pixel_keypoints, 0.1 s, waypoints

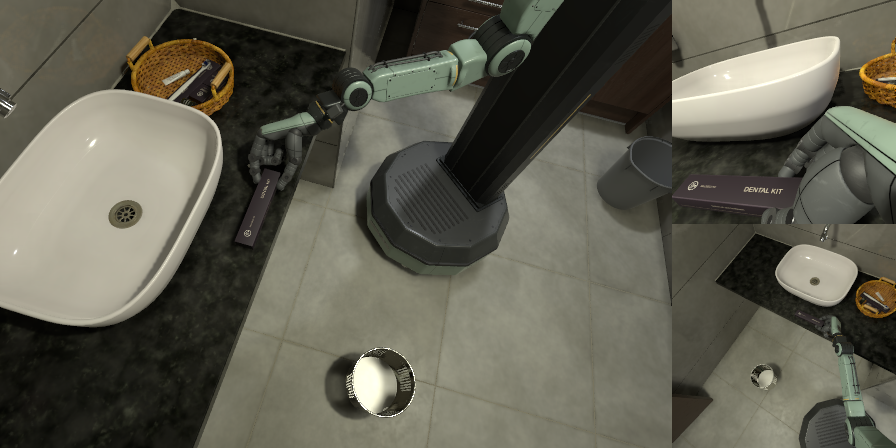R -147 -99 812, -27 94 23, -96 -28 4, 18, tips 19 30 149, 20 83 150, 8 52 80, -13 50 72. Camera 1485, 8 -43 -90

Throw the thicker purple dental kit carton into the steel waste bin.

R457360472448444481437439477t500508499i501492499m500500497r500501497
